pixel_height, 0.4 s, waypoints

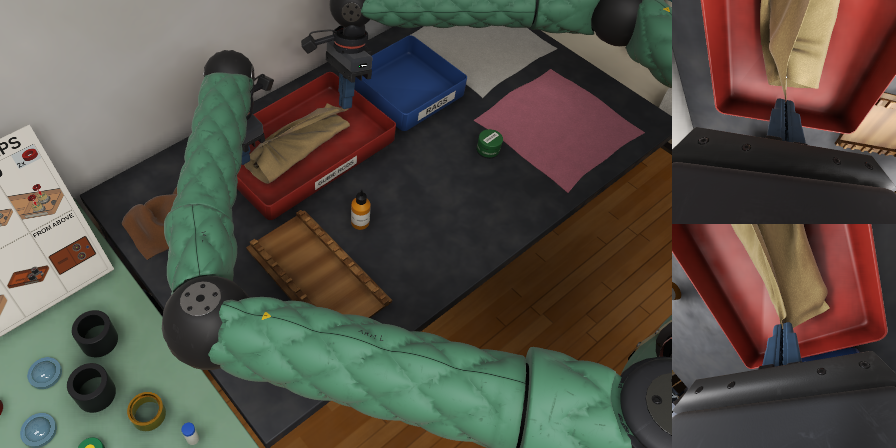R 19 1022 1064, -6 96 -27, -47 21 86, 2. L -185 1025 914, 0 100 0, 63 0 -78, 1. Base. Camera 1091, 0 81 59, 100 0 0

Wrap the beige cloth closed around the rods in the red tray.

R346103065498499499498 L243157063500500500502 B500500500
